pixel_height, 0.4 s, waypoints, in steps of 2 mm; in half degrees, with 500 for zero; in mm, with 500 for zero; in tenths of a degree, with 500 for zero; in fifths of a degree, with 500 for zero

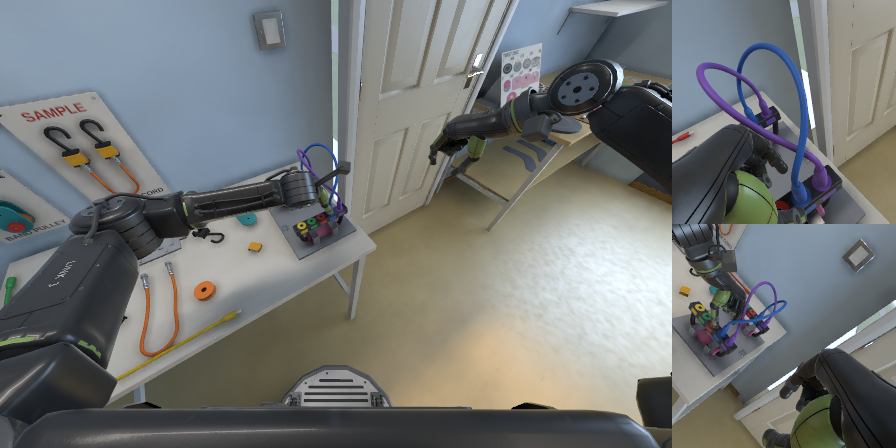R 243 301 422, -7 99 10, -76 -12 64, 22, tips 15 21 124, 15 72 125, 6 44 74, -10 40 66, -22 39 59. L -28 468 467, 35 92 15, 34 2 -94, 23, tips 15 -20 124, 15 -74 125, 6 -43 73, -10 -41 63, -21 -39 59. Base. Head 0 50. Camera 1388, 0 77 64, 100 0 0

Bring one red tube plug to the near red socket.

R486156562461527523499t500500500i500500500m500500500r500501499l500500500 L281180518500500500498t500499500i500502500m500500501r500500503l500500500 B500500500
